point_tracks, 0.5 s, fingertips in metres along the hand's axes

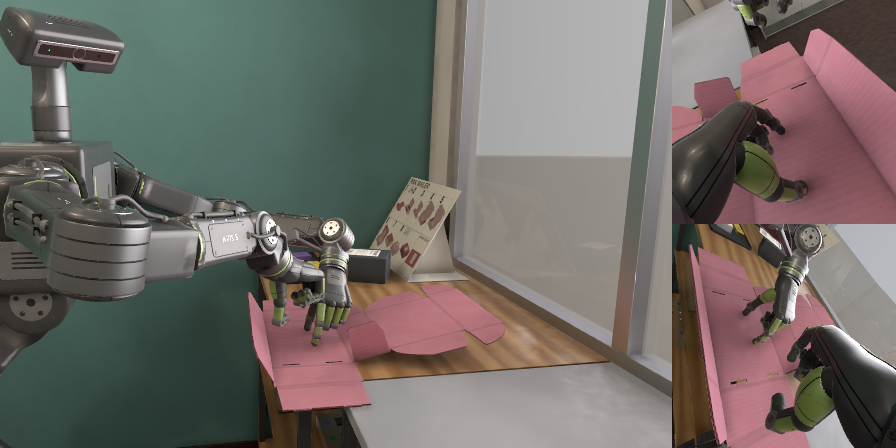R -72 164 1002, 9 94 33, 48 -33 81, 28, tips 16 17 107, 16 76 108, 7 43 74, -10 40 66, -22 39 59. L -49 225 1179, -31 94 11, -23 -18 96, 45, tips 17 -6 125, 16 -88 125, 6 -44 73, -10 -41 65, -21 -40 58. Base. Camera 444, 2 -98 -17
0: (286.5, 253.1, 0.962)
1: (287.0, 322.0, 0.983)
2: (301.6, 309.4, 1.021)
3 thumb: (0.016, 0.017, 0.107)
4 index: (0.016, 0.076, 0.108)
5 middle: (0.007, 0.043, 0.074)
6 ring: (-0.010, 0.040, 0.066)
7 little: (-0.022, 0.039, 0.059)
10: (329.3, 277.3, 1.167)
11: (308.6, 325.5, 1.211)
12: (314.5, 337.0, 1.148)
13 thumb: (0.017, -0.006, 0.125)
14 index: (0.016, -0.088, 0.125)
15 middle: (0.006, -0.044, 0.073)
16 ring: (-0.010, -0.041, 0.065)
17 little: (-0.021, -0.040, 0.058)
base: (0.000, 0.000, 0.000)

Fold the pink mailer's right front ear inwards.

0: (241.2, 261.7, 0.966)
1: (241.7, 330.3, 0.986)
2: (258.2, 317.9, 1.024)
3 thumb: (0.016, 0.018, 0.107)
7 little: (-0.021, 0.039, 0.059)
10: (328.6, 281.9, 1.171)
11: (307.6, 329.4, 1.217)
12: (313.8, 341.8, 1.151)
13 thumb: (0.015, -0.003, 0.125)
14 index: (0.015, -0.090, 0.125)
15 middle: (0.006, -0.044, 0.072)
17 little: (-0.021, -0.040, 0.059)
